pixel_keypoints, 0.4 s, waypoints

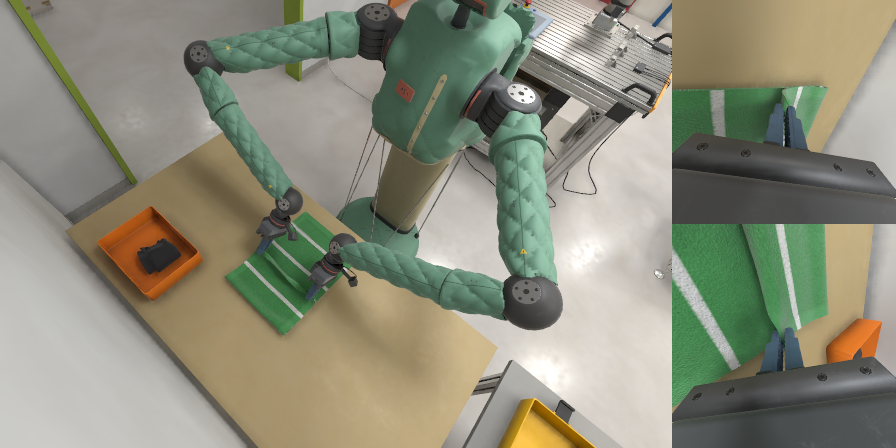R -253 89 1171, -50 77 39, -45 15 -88, 5. L -82 231 1109, -50 77 39, -45 15 -88, 4. Base. Camera 1924, 10 -50 -86

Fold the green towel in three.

R445496518433534524424539506 L495563518473606505481599525
